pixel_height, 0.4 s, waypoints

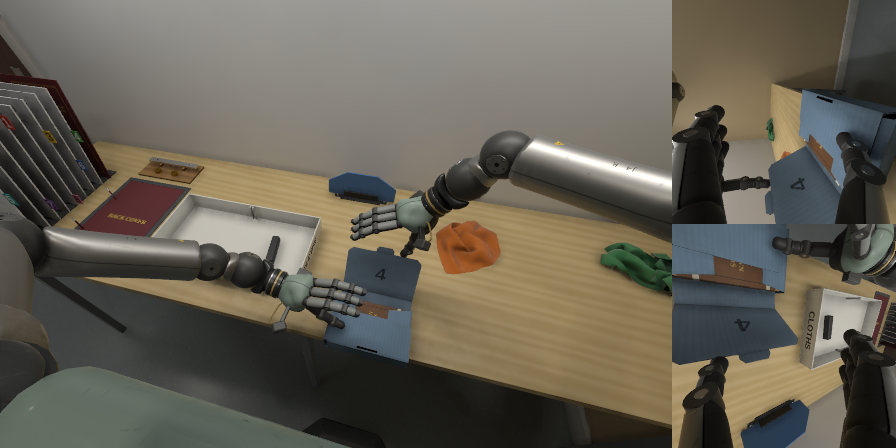R 108 528 408, -56 83 4, -82 -56 6, 126, tips 0 -75 145, 23 74 147, 0 74 147, -23 74 147. L 21 583 254, 92 23 -32, -22 97 8, 126, tips 0 72 145, 23 -74 147, 0 -74 146, -23 -74 147. Base. Camera 699, 0 75 66, 100 0 0

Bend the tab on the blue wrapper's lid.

R378223160499501501499t500500500i500500500m500499501 L344314106500499501500t500521489i500501500m500501500r500501500 B500500500
